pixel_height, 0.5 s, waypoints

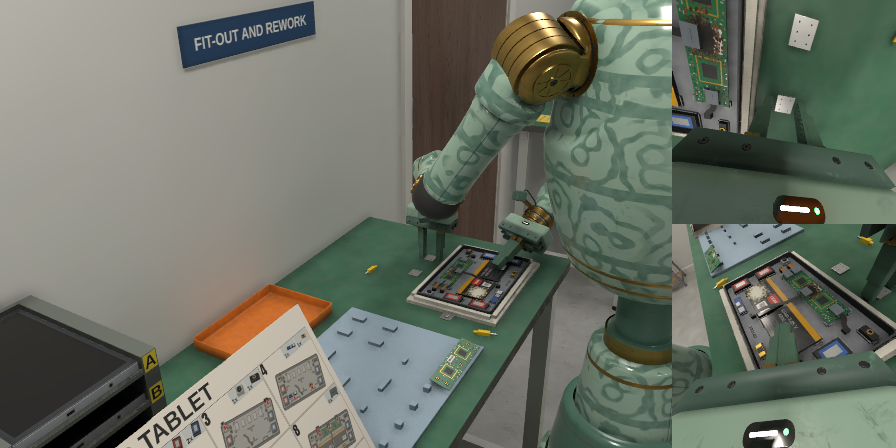R 328 684 1250, -72 49 -49, -56 0 83, 0. L 190 699 1343, -1 100 0, -84 -1 55, 31. Base. Camera 717, -2 41 91, 100 5 0

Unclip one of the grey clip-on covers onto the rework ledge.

R498264028501499498500 L454247050500501500494 B500500500
